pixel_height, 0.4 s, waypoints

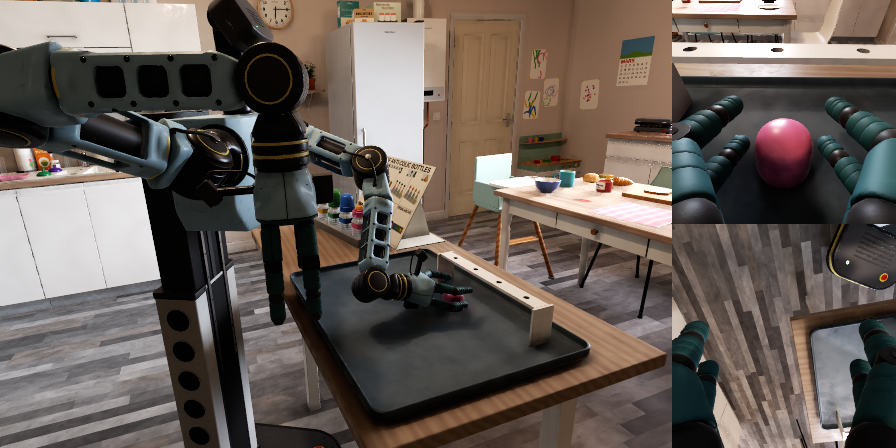R -61 200 431, 0 100 0, -16 0 99, 112, tips 19 -66 131, 19 66 131, -19 66 131, -19 -66 131. L 257 443 871, 91 26 32, 33 0 -94, 62, tips 18 39 131, 19 -39 131, -19 -38 131, -19 37 131. Base. Camera 492, -1 29 96, 100 5 0

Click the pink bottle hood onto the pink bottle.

R291281293500500500500t500500500i500500500m500500500r500500500 L454275085487499541490t500496500i500505500m500504500r500495500
